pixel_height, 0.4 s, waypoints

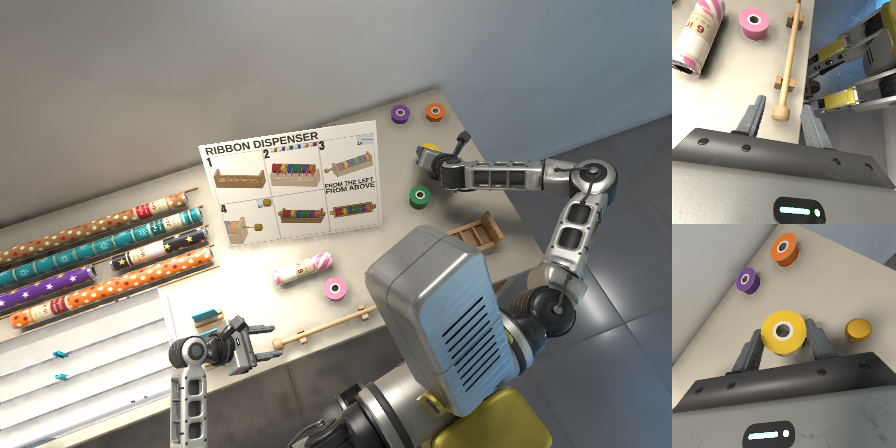R 222 1081 749, -11 65 75, 94 31 -14, 57. L -188 1080 236, 69 68 25, 35 0 -94, 50. Base. Camera 1145, -3 90 44, 100 4 0

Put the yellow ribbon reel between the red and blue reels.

R429163094481505547490 L272340065500500500500 B500500500
